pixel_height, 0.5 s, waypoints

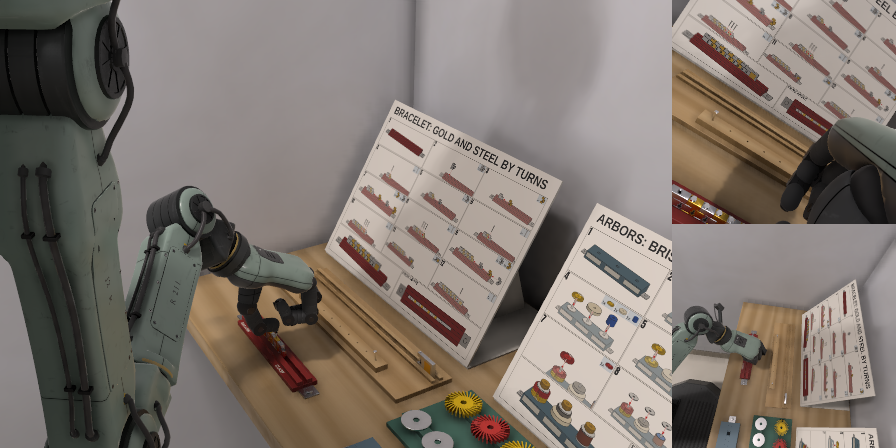R -87 709 1064, 6 100 3, 92 -7 38, 2, tips 22 41 129, 24 72 131, 8 52 89, -13 48 79. Camera 756, -1 45 89, 100 2 0

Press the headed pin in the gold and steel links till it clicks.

R287334035500500500501t500500500i500500500m500500500r500500500
